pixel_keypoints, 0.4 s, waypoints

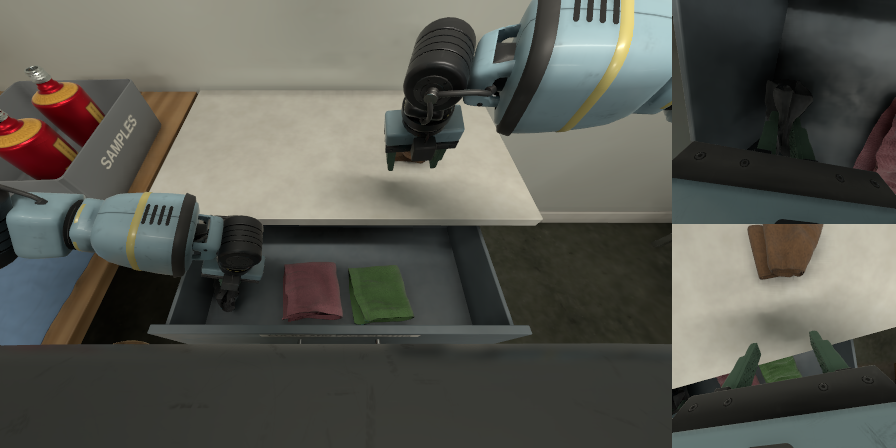R 147 -120 491, 13 30 95, 99 -3 -13, 69. L -248 133 592, -42 49 76, 91 21 36, 16. Base. Head 0 58. Camera 1247, 0 -53 -85

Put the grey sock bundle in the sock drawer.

R586343500 L423564560415591540402588541 B500500500 E500500
